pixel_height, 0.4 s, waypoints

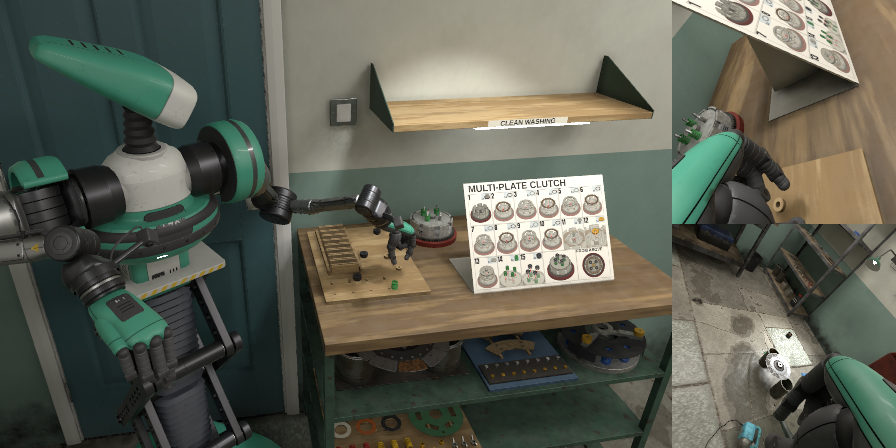R -252 523 566, 10 99 -9, 80 -13 -59, 5, tips 15 32 125, 16 61 126, 7 43 74, -10 40 66, -21 39 59. L 176 718 1238, 0 100 1, -85 1 -53, 15, tips 15 -26 124, 15 -69 125, 7 -44 74, -10 -40 66, -21 -39 59. Base. Camera 801, 0 44 90, 100 0 0

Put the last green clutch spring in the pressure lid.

R159376278500500500501t500500500i501500500m500500500r500500500l500500500 L394269074499487501501t500500500i500500500m500500500r500500500l500501500 B500500500
